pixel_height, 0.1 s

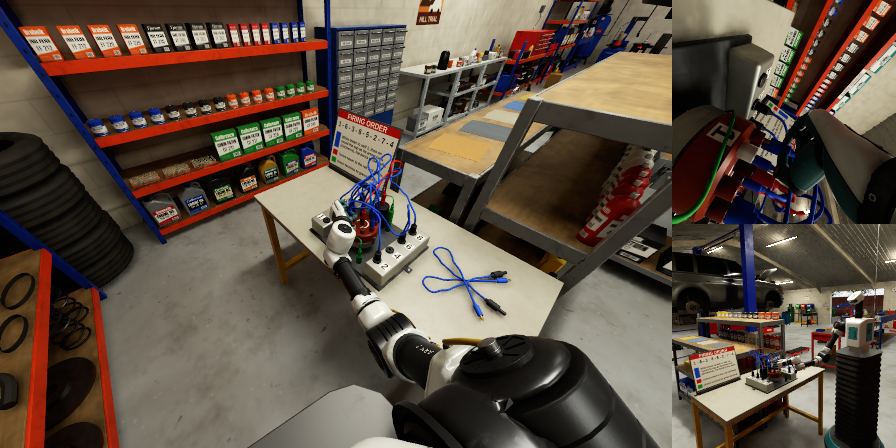R 58 554 682, 64 26 72, -75 1 66, 3, tips 18 34 106, 18 58 108, 6 45 63, -10 43 56, -22 42 51. Base. Head -30 42. Camera 725, 0 67 74, 100 0 0

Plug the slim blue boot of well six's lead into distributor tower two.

R351211167493499506497t503522487i506477481m500500500r500500500l500500500 B500500500
